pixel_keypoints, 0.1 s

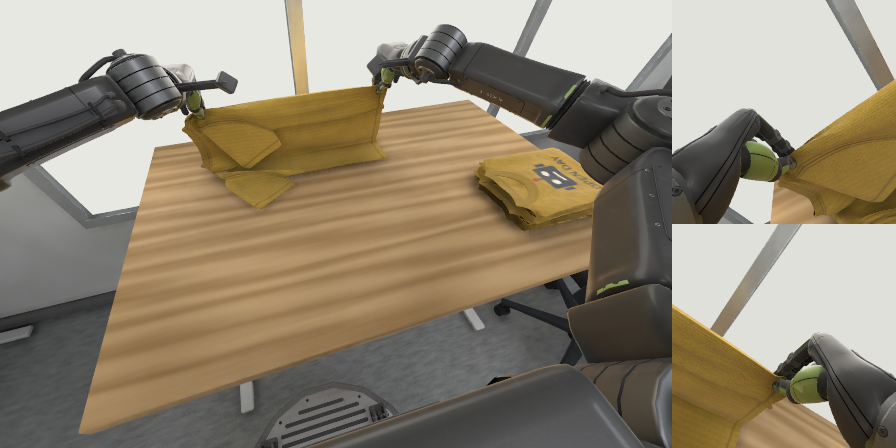R 104 -335 627, -14 20 97, -26 -95 16, 0, tips 16 40 125, 21 53 126, 6 51 125, -13 47 121, -27 49 109. L -294 -245 553, -15 20 97, 24 96 -16, 0, tips 16 -37 125, 21 -53 126, 7 -52 127, -13 -47 122, -28 -49 109. Base. Head -15 49. Camera 437, 0 -65 -76

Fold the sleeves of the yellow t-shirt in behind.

R561246502543313501541302501t505539478i498476489m499490495r500500500l500501500 L339282502366349502364340501t504460479i498524489m497512493r500499500l500499500
